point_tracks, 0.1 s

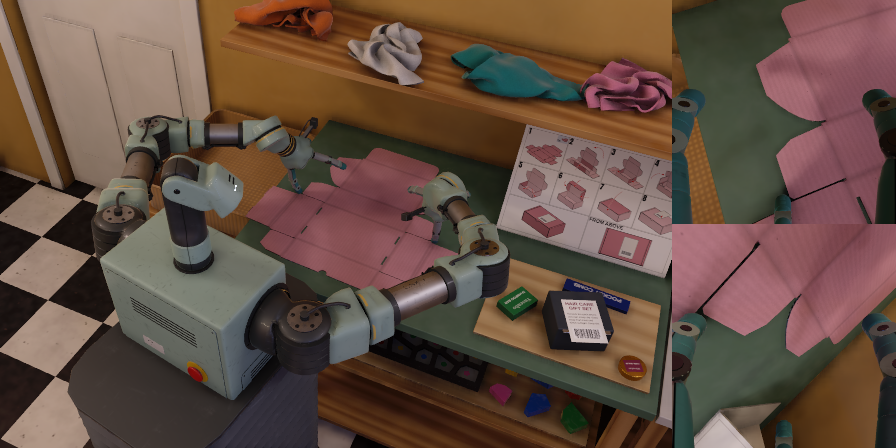R 260 -41 1740, 9 12 99, 11 -99 11, 142, tips 0 -81 147, 71 41 147, -71 41 147. L -55 -159 1856, 46 25 85, 87 5 -49, 142, tips 0 82 147, 71 -41 147, -69 -41 148. Base. Camera 1237, 2 -72 -69
0: (439.8, 200.1, 1.621)
1: (433.7, 238.6, 1.731)
2: (439.6, 176.0, 1.748)
3: (0.000, -0.081, 0.147)
4: (0.071, 0.041, 0.147)
5: (-0.071, 0.041, 0.147)
10: (292.1, 149.4, 1.754)
11: (340.8, 164.9, 1.817)
12: (289.8, 164.4, 1.896)
13: (0.000, 0.082, 0.147)
14: (0.071, -0.041, 0.147)
15: (-0.069, -0.041, 0.148)
base: (0.000, 0.000, 0.000)

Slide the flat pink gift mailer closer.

0: (433.3, 211.5, 1.596)
1: (426.7, 250.7, 1.704)
2: (432.2, 187.2, 1.725)
3: (0.000, -0.086, 0.145)
10: (283.6, 160.8, 1.724)
11: (332.9, 176.6, 1.789)
12: (280.7, 176.2, 1.865)
15: (-0.076, -0.041, 0.145)
